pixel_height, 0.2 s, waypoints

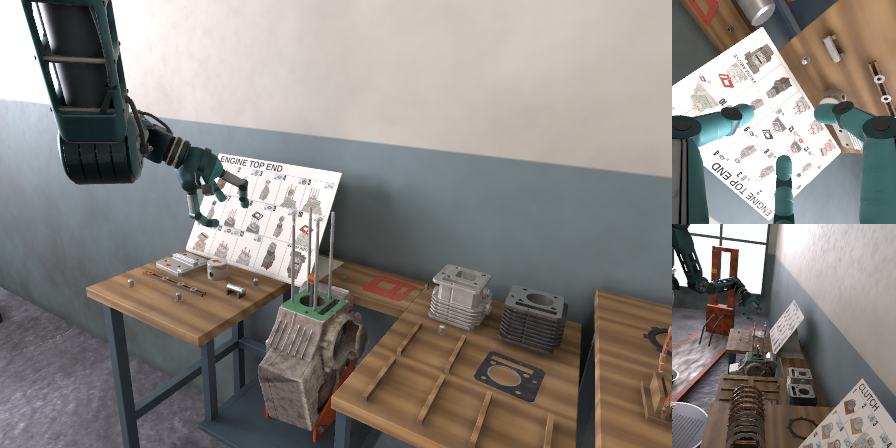R -231 275 908, 35 81 47, -94 30 17, 69, tips 0 -43 150, 37 21 150, -37 21 150. Base. Camera 485, 1 32 95, 100 -4 0

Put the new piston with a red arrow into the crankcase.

R216197220502491500499t500500500i500500500m500500500 B500500500
